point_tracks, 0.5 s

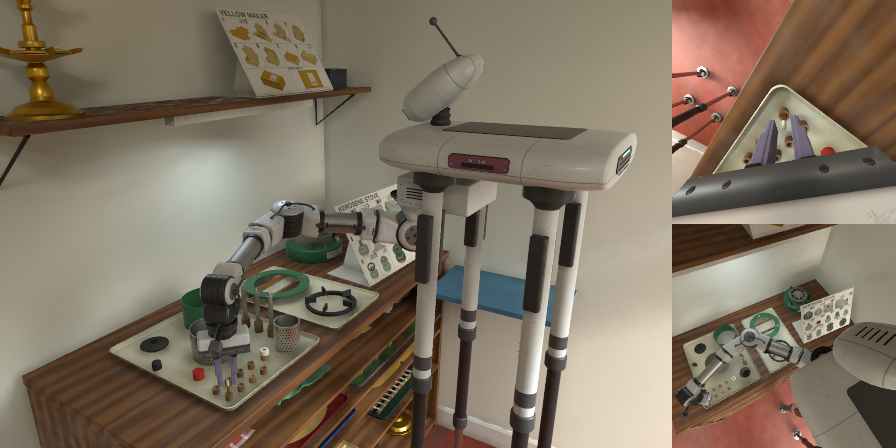R -249 354 1155, 2 95 31, -96 10 -25, 20. Base. Camera 1613, -2 -95 -31
0: (221.8, 331.4, 1.118)
1: (235.1, 376.2, 1.160)
2: (217.3, 379.3, 1.150)
base: (0.000, 0.000, 0.000)

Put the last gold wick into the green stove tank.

0: (221.9, 331.2, 1.119)
1: (230.7, 376.8, 1.158)
2: (221.8, 378.3, 1.153)
